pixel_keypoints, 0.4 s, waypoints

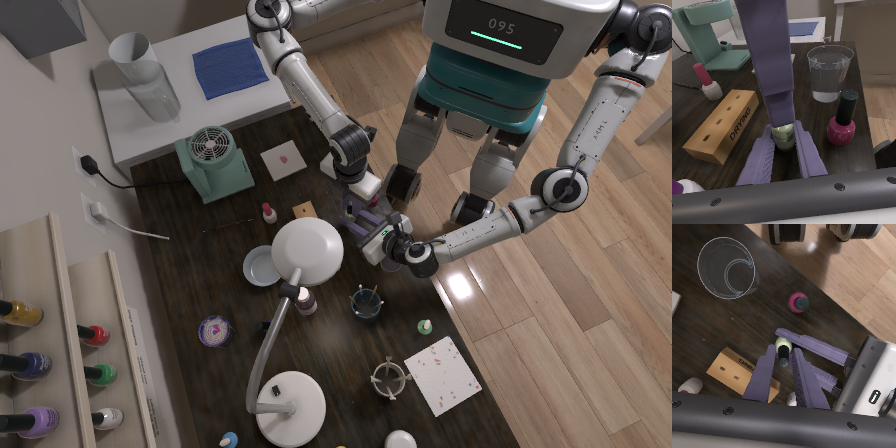R 35 -42 1014, 3 40 91, 79 55 -27, 24. L 34 -21 1071, -57 -37 73, 73 -63 25, 27. Base. Camera 994, -4 -40 -91

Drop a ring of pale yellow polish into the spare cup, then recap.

R513436500508467498518477502 L542514500518479499506493501 B500500500
